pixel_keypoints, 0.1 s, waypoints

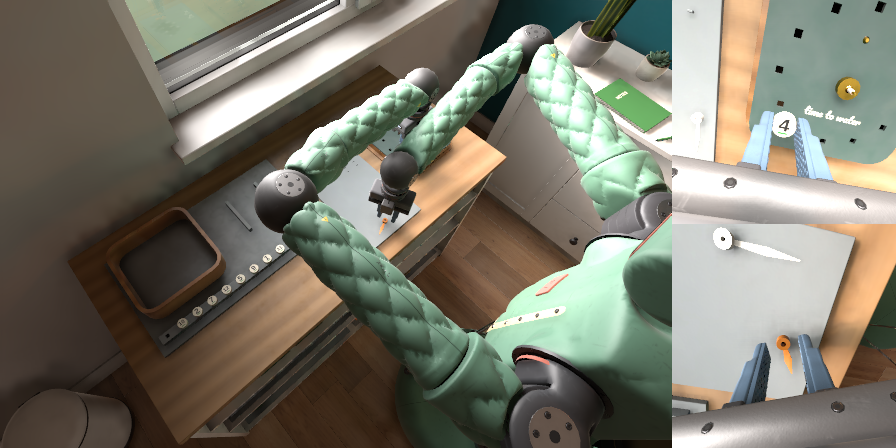R 143 -24 1072, -2 48 88, 92 36 -18, 30. L 210 -242 1141, -1 49 87, 74 -58 34, 23. Base. Camera 968, 1 -48 -88

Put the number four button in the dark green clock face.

R556450500541481500558490500 L594317528587359523582364530 B500501500
